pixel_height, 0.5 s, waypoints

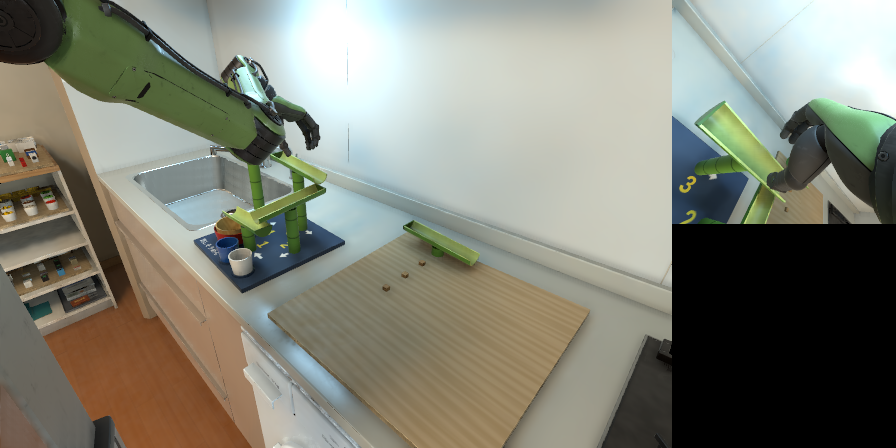R -106 276 926, 27 93 -27, 75 -2 66, 55, tips 15 12 124, 21 81 125, 4 82 125, -12 82 122. Base. Camera 532, -1 48 88, 100 3 0

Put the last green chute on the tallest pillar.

R298147256500500500499t500500500i500500500m500500500r500500500 B543495377
